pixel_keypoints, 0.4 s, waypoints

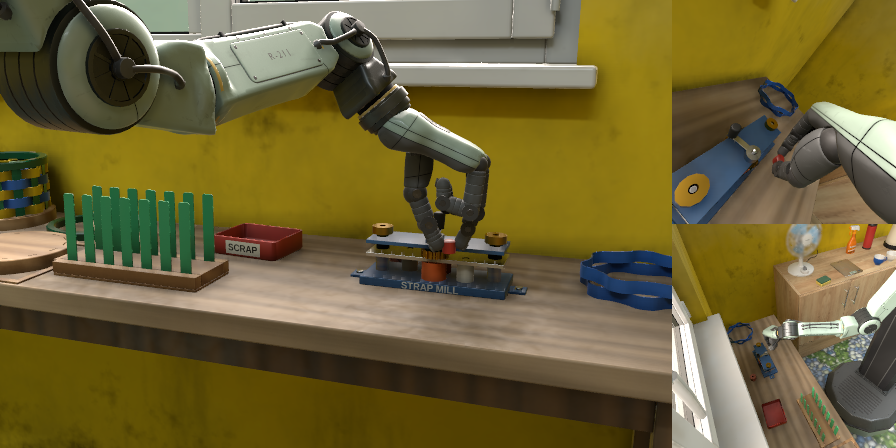R 139 15 905, 7 97 22, 99 -5 -11, 2, tips 19 40 149, 21 70 150, 8 52 79, -14 50 71. Camera 304, 0 -97 -23

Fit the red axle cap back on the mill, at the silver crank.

R596327537593470536606469536t501510497i501490497m500501497r500501497
